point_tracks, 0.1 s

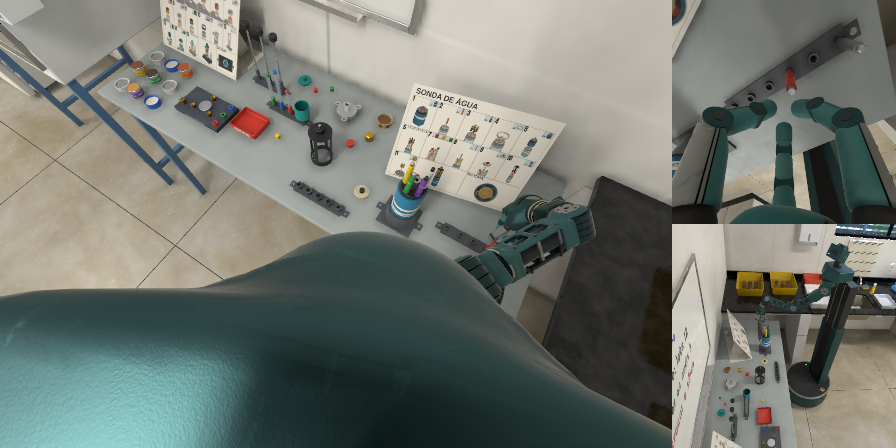R 454 28 793, -1 40 92, -10 91 -40, 19, tips 0 -18 152, 15 9 152, -15 9 152. Base. Head 15 67. Camera 1688, 0 -40 -92
0: (527.6, 214.7, 0.683)
1: (499.4, 226.8, 0.801)
2: (501.2, 239.8, 0.785)
3: (0.000, -0.018, 0.152)
4: (0.015, 0.009, 0.152)
5: (-0.015, 0.009, 0.152)
base: (0.000, 0.000, 0.000)
head: (0.254, 1.163)

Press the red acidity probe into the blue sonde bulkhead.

0: (531.4, 218.3, 0.690)
1: (503.3, 229.4, 0.808)
2: (505.1, 242.4, 0.793)
5: (-0.015, 0.008, 0.152)
